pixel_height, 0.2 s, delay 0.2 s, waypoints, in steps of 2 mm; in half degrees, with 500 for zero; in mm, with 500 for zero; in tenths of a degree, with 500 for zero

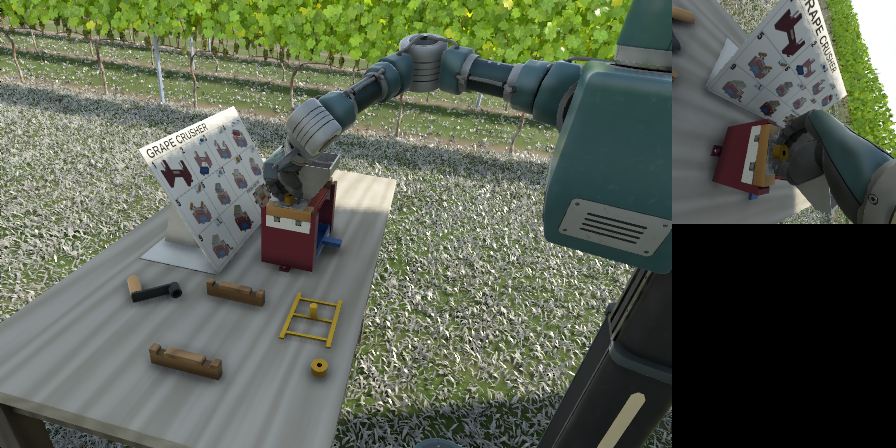R -68 368 776, 23 92 32, -81 0 59, 22, tips 14 29 124, 24 64 125, 7 66 126, -10 43 56, -22 42 51. Base. Camera 1325, 4 48 88, 100 -8 0

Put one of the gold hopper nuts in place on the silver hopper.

R290191484498506502512t500493500i500507500m500507499r500499502l501499501 B500499500
